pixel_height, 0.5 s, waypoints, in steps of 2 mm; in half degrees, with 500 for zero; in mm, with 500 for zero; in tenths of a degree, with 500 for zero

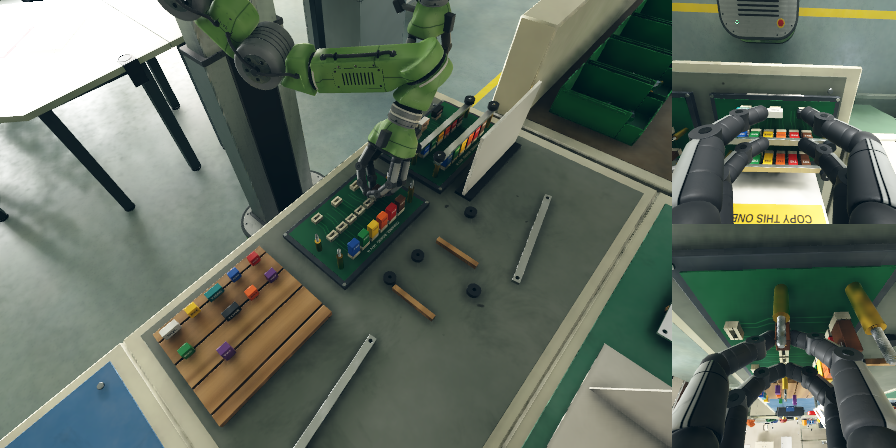R 37 581 485, -37 85 -38, 72 0 -69, 7, tips 19 -12 146, 18 11 146, -18 6 143, -18 -3 143. L 164 479 739, 0 100 0, 69 0 72, 32, tips 18 24 147, 18 -24 147, -18 -24 147, -18 24 147. Base. Camera 1492, -6 82 57, 100 7 0

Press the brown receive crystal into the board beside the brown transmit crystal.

R372189455500500500504t500498500i500502500m500501500r500499500 L422071506500500500499t500501500i500500499m500500499r500500499 B500500500
